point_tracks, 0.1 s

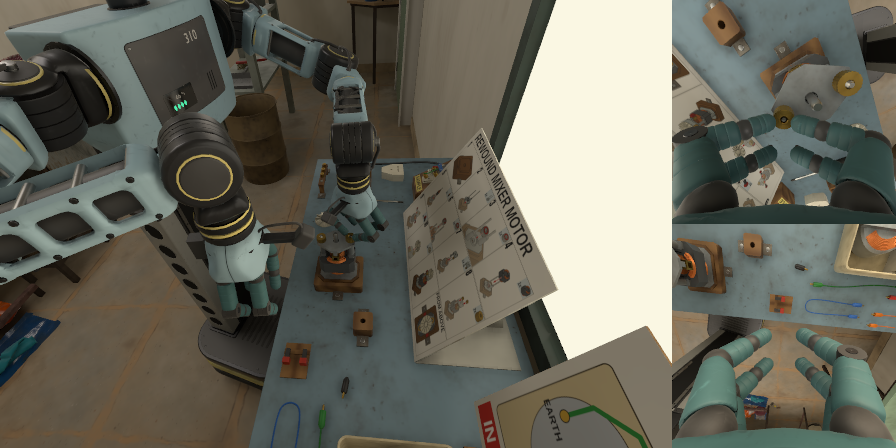R -107 99 436, 8 71 70, 2 70 -72, 24, tips 19 -20 131, 19 20 131, -19 21 131, -19 -20 131. L 41 23 666, 7 71 70, -80 -38 46, 12, tips 19 13 107, 19 -15 109, -19 -14 109, -19 14 109. Base. Camera 619, -7 -71 -70
0: (232.9, 234.8, 0.352)
1: (261.4, 280.5, 0.452)
2: (256.5, 307.8, 0.420)
3: (0.019, -0.020, 0.131)
4: (0.019, 0.020, 0.131)
5: (-0.019, 0.021, 0.131)
6: (-0.019, -0.020, 0.131)
10: (352.7, 189.8, 0.581)
11: (348.1, 230.6, 0.673)
12: (360.6, 236.6, 0.659)
13: (0.019, 0.013, 0.107)
14: (0.019, -0.015, 0.109)
15: (-0.019, -0.014, 0.109)
16: (-0.019, 0.014, 0.109)
base: (0.000, 0.000, 0.000)

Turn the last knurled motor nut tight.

0: (233.0, 234.8, 0.353)
1: (261.4, 280.6, 0.452)
2: (256.5, 307.7, 0.420)
3: (0.019, -0.020, 0.130)
6: (-0.019, -0.021, 0.131)
10: (355.9, 194.7, 0.581)
11: (353.6, 233.1, 0.676)
12: (361.3, 242.8, 0.655)
13: (0.019, 0.014, 0.108)
